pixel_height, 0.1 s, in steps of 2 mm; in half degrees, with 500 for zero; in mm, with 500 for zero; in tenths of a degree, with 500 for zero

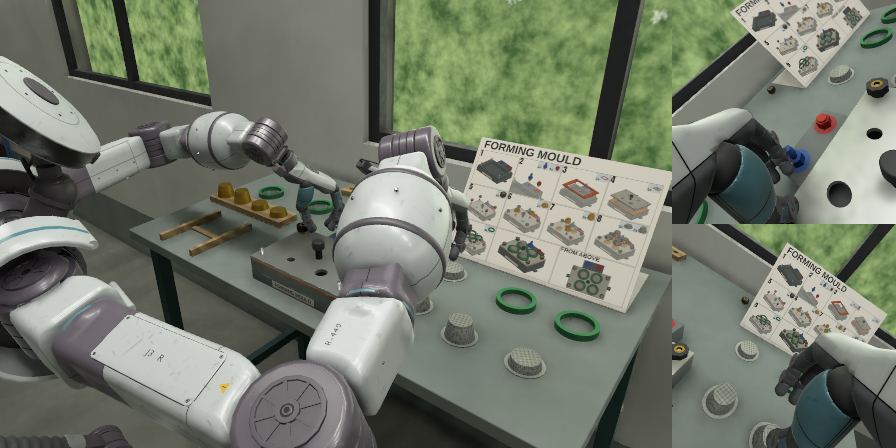R 175 476 834, 0 100 0, 72 0 70, 41, tips 21 27 153, 34 89 155, 9 89 155. L -56 565 1156, 0 100 -1, -92 0 -38, 25, tips 22 -38 152, 33 -84 154, 9 -84 155. Base. Camera 1511, -1 44 90, 100 3 0

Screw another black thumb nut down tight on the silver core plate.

R437253518500500500501t500500500i500500500m500500500 L310225473500500500507t501508501i500500500m500500500 B500500500
